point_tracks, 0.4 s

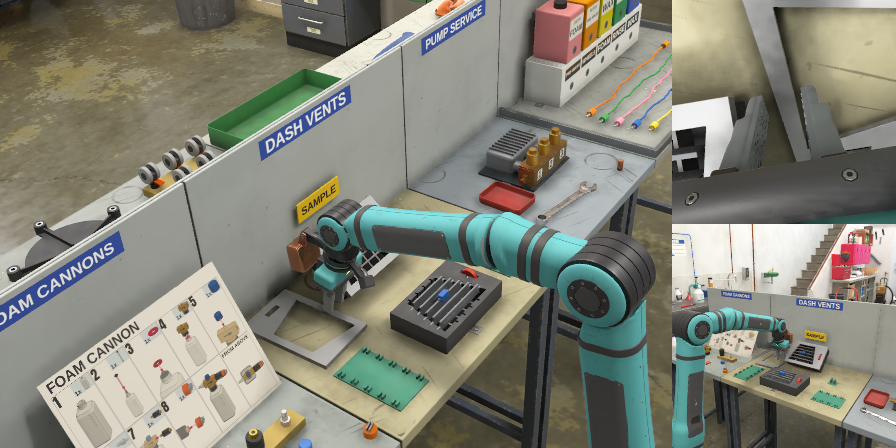R -5 167 1830, -9 73 67, -59 51 -63, 28. Camera 1234, -8 -81 -58
0: (338.0, 261.3, 1.750)
1: (339.4, 294.4, 1.845)
2: (326.1, 307.2, 1.815)

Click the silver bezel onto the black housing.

0: (337.2, 270.5, 1.768)
1: (338.6, 302.8, 1.864)
2: (325.5, 315.5, 1.833)
